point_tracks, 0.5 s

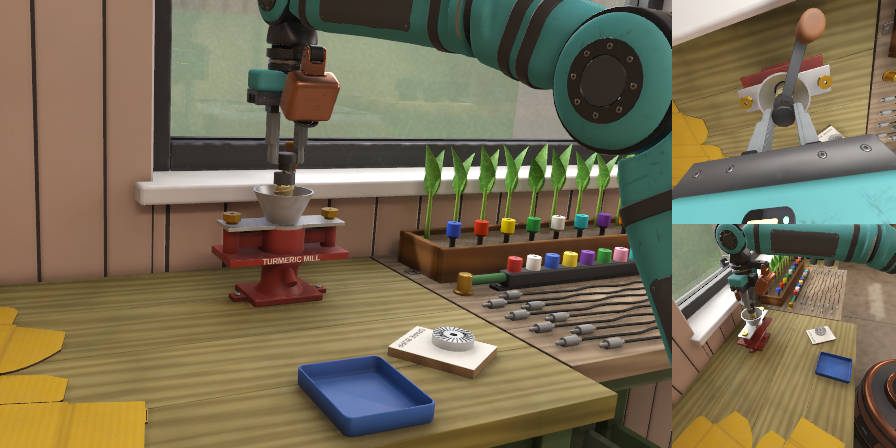R -74 -101 1083, -7 97 23, 90 -4 43, 28. Camera 372, 7 -97 -23
0: (289.0, 70.8, 1.056)
1: (269.2, 154.2, 1.073)
2: (300.0, 154.2, 1.094)

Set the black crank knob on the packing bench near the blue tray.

0: (288.8, 69.1, 1.055)
1: (265.1, 152.5, 1.070)
2: (303.9, 152.7, 1.095)
